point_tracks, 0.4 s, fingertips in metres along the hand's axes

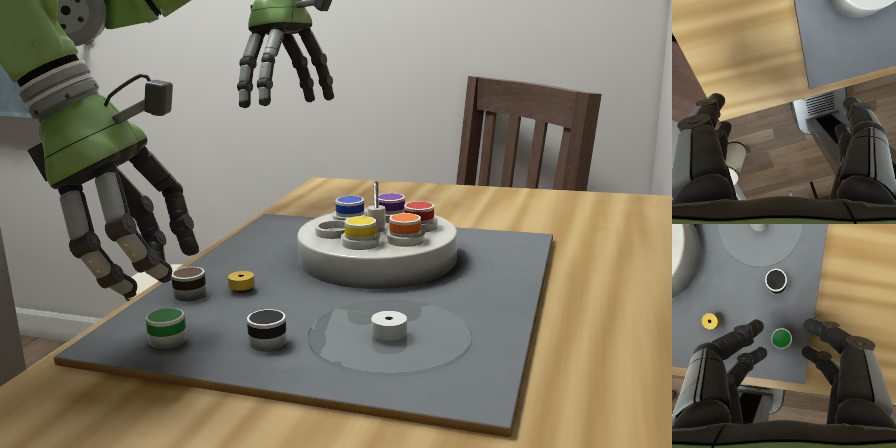R -158 32 649, 44 87 20, -19 31 -93, 44, tips 18 -30 147, 18 30 146, -18 30 147, -18 -30 146. L -69 -188 1076, 10 98 16, -58 18 -80, 126, tips 18 74 147, 18 -74 147, -18 -74 147, -18 74 147. Base. Camera 311, -3 -95 -30
0: (85.8, 137.2, 0.624)
1: (169.9, 247.3, 0.678)
2: (139.9, 273.3, 0.619)
3 thumb: (0.018, -0.030, 0.147)
4 index: (0.018, 0.030, 0.146)
5 middle: (-0.018, 0.030, 0.147)
6 ring: (-0.018, -0.030, 0.146)
10: (278.5, 9.3, 1.057)
11: (254.0, 96.4, 1.018)
12: (317.2, 91.8, 1.135)
13 thumb: (0.018, 0.074, 0.147)
14 index: (0.018, -0.074, 0.147)
15 middle: (-0.018, -0.074, 0.147)
16 ring: (-0.018, 0.074, 0.147)
base: (0.000, 0.000, 0.000)

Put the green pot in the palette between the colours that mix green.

0: (87.8, 136.0, 0.627)
1: (171.1, 246.3, 0.680)
2: (141.3, 271.7, 0.621)
10: (279.3, 9.8, 1.060)
11: (254.8, 96.3, 1.020)
12: (317.8, 92.3, 1.137)
base: (0.000, 0.002, 0.000)
